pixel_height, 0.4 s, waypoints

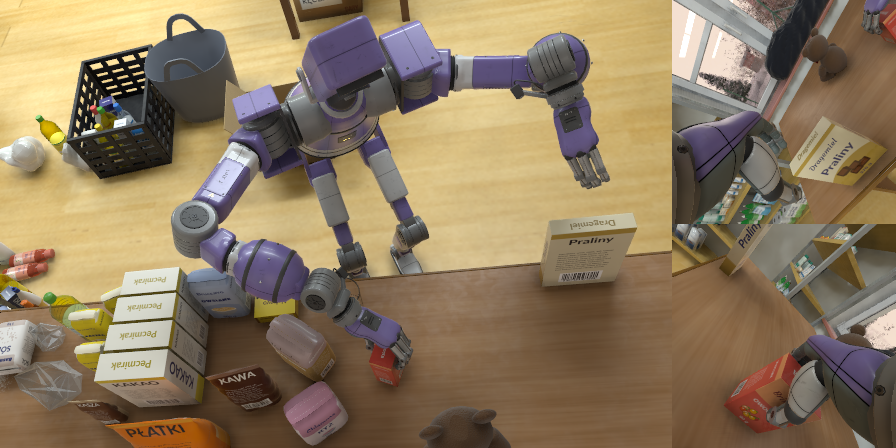R -129 1215 446, 4 96 -29, 94 -14 -31, 50, tips 15 11 125, 21 78 126, 4 75 126, -12 76 122. L 295 981 701, 43 89 -15, 11 12 99, 59, tips 15 -10 125, 21 -84 125, 4 -83 125, -13 -84 121. Camera 1303, -17 83 54, 98 20 0

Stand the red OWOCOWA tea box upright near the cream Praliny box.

R389352089500501500483t500502500i500492500m500498500r500498500 L587167322500500500501t500499500i500500500r500500500
